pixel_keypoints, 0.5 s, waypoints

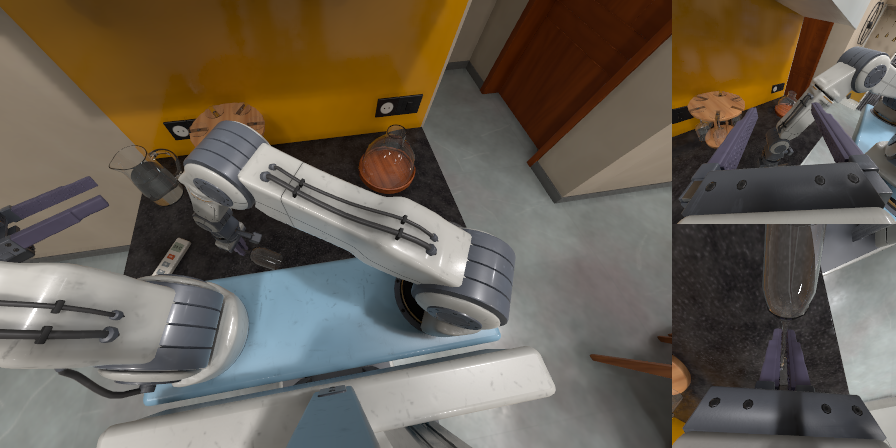R -296 83 794, -5 43 90, -33 84 -43, 7. L -373 -46 379, 68 -57 46, 72 41 -56, 80. Camera 1611, 0 -45 -89

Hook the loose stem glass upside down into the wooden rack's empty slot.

R392509467406530469403537474 L152523499
